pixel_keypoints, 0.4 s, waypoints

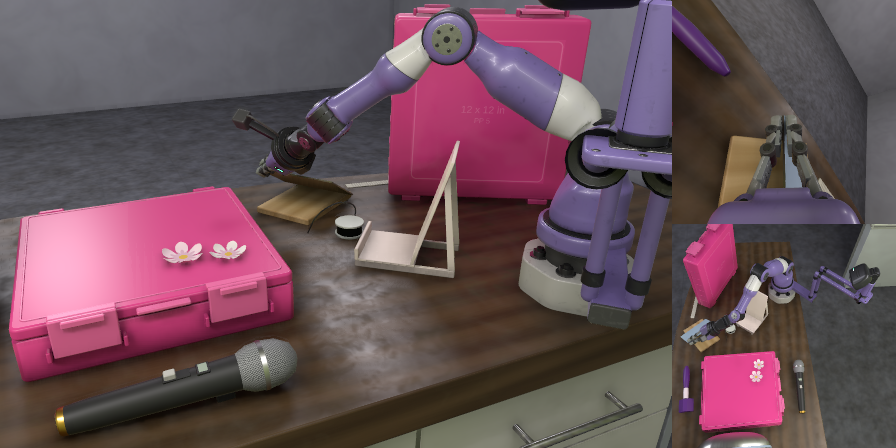R -126 -101 1070, -46 16 87, 35 -88 34, 4. Camera 435, 0 -91 -42

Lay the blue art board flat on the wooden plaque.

R453410505425442505429429504
